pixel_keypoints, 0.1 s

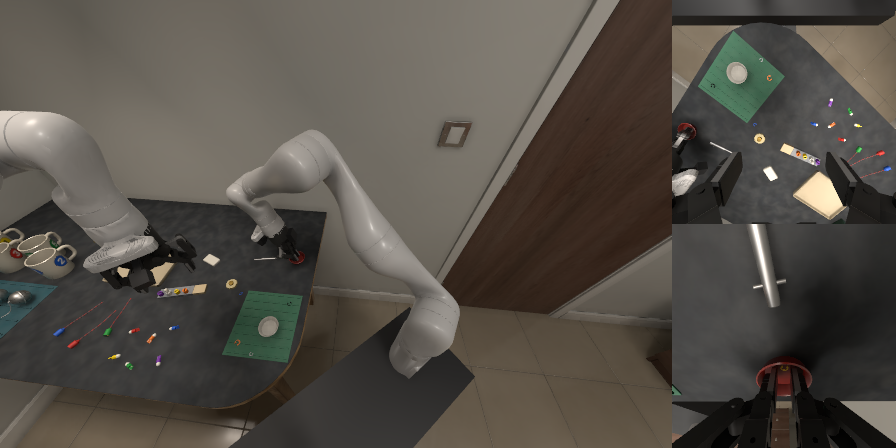R -159 115 849, 34 69 63, 11 -70 71, 14. L -374 117 497, 0 71 70, -83 39 -40, 85. Camera 709, 0 -71 -70

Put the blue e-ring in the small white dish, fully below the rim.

R442511497 L301525510317588525349567493
